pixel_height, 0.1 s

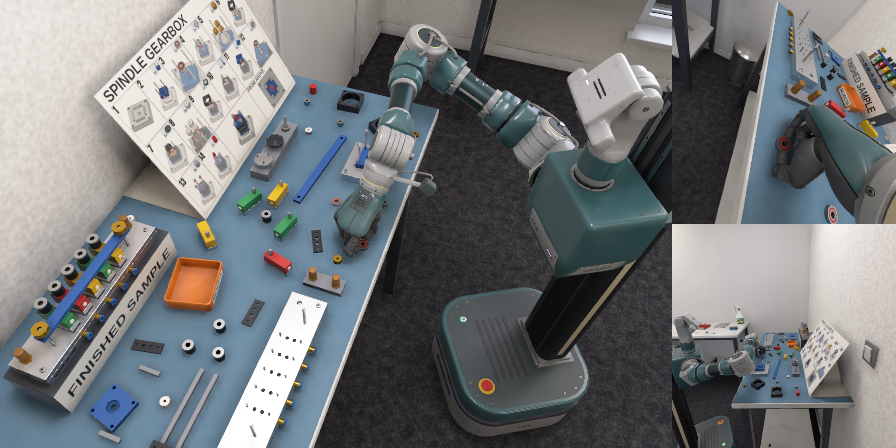R 55 919 654, 1 100 0, -63 0 -78, 11, tips 17 29 105, 17 66 107, 7 44 66, -10 40 59, -21 40 53. Base. Camera 915, 0 79 61, 100 0 0

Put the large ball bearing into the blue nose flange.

R360242007500500500489t500502499i501496499m500501498r500500500l500500500 B500500500
